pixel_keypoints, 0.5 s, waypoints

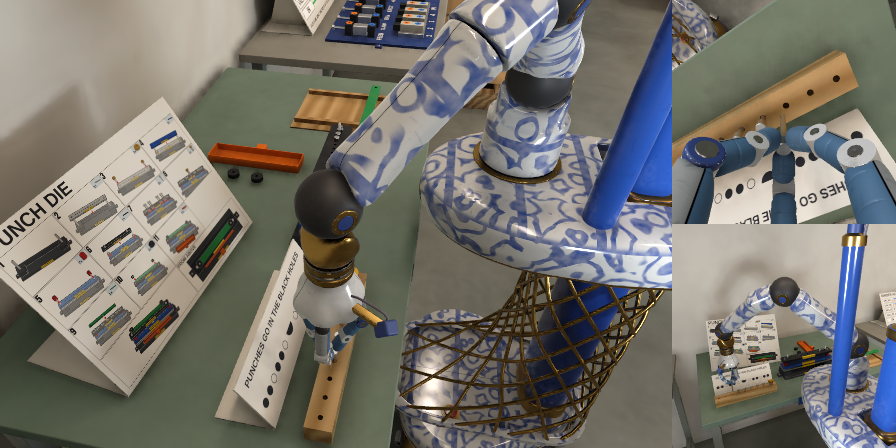R -9 168 710, -1 75 66, -95 20 -24, 6, tips 0 -11 146, 9 5 146, -10 6 146. Base. Camera 1530, 0 -75 -66

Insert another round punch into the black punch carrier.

R494476584500566573487570576t500511494i486492491m514493492 B500500500
